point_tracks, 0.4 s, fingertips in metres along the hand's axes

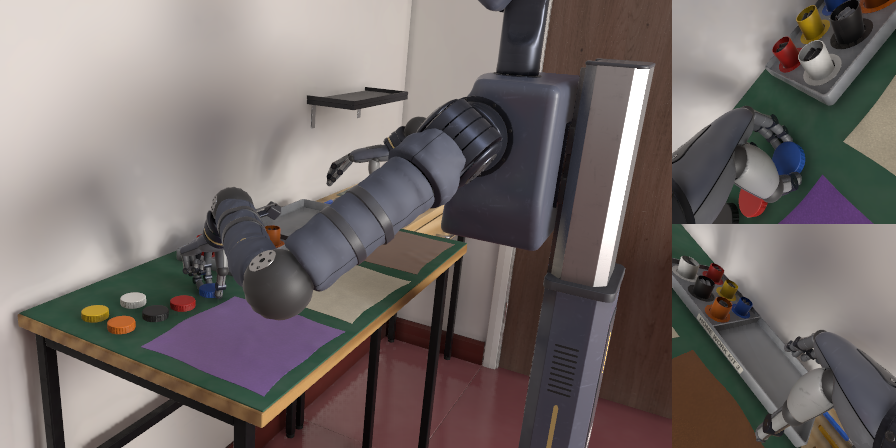R 41 -88 1637, -34 89 31, -94 -35 -4, 96, tips 15 -12 123, 21 106 124, 4 106 125, -13 107 122, -28 104 102. L -247 126 1278, -5 95 31, 65 27 -72, 37, tips 15 -20 124, 24 -72 125, 5 -72 125, -9 -40 60, -21 -40 54. Base. Camera 541, 5 -95 -31
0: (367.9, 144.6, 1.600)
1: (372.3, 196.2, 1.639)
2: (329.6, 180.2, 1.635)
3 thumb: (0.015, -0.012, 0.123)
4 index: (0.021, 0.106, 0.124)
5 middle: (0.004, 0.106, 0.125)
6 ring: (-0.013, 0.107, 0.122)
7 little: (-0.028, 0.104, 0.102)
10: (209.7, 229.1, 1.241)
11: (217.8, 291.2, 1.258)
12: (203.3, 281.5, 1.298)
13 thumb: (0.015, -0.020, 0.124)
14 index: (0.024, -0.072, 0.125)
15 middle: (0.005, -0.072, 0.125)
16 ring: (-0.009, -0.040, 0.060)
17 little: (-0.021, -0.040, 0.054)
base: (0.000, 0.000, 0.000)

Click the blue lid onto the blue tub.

0: (367.9, 144.6, 1.600)
1: (372.3, 196.2, 1.639)
2: (329.7, 180.2, 1.635)
10: (209.6, 221.9, 1.236)
11: (215.8, 283.0, 1.259)
12: (205.0, 276.0, 1.289)
13 thumb: (0.019, -0.058, 0.111)
14 index: (0.022, -0.052, 0.119)
15 middle: (0.005, -0.054, 0.119)
16 ring: (-0.010, -0.041, 0.057)
17 little: (-0.021, -0.041, 0.052)
